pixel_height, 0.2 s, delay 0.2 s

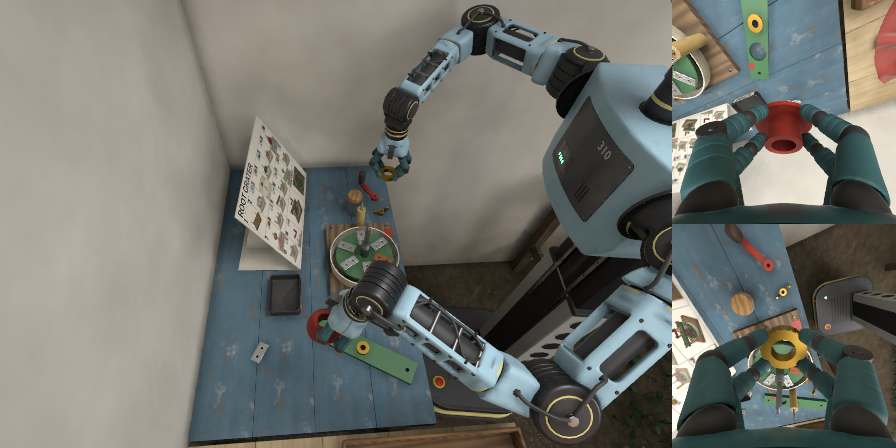R 168 738 763, 0 100 0, 96 0 -28, 29, tips 19 -23 129, 19 23 129, -19 22 130, -19 -23 130. L 11 704 284, -30 95 12, -37 1 -93, 31, tips 19 24 131, 19 -24 131, -19 -27 131, -19 27 131. Base. Camera 959, 2 79 61, 100 -2 0

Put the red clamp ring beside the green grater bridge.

R388170222500500500485t499518494i501468484m501469485r501533484 L330350157499499501501t500500500i500500500m500523493r500478493 B500500500
